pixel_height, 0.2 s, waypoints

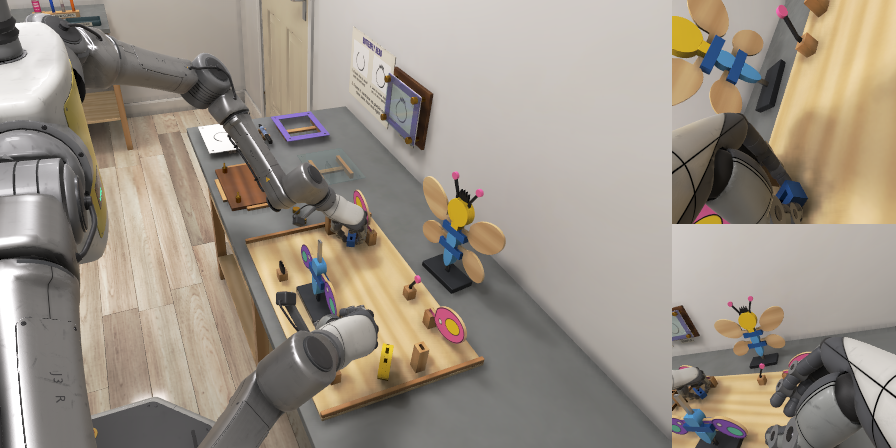R 30 661 602, -23 64 73, 95 0 30, 18, tips 16 33 135, 26 68 136, 6 67 135, -11 43 71. L 79 873 1082, 12 93 34, -96 3 26, 8, tips 16 -33 134, 17 -66 135, 7 -47 77, -11 -43 68. Base. Camera 901, 3 60 80, 100 -4 0

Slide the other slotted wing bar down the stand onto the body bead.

R335319240500500500501t500500500i500500499m500500500r500500500 L351233049500500500492t501484495i502512496m500500497r500500497 B500500500
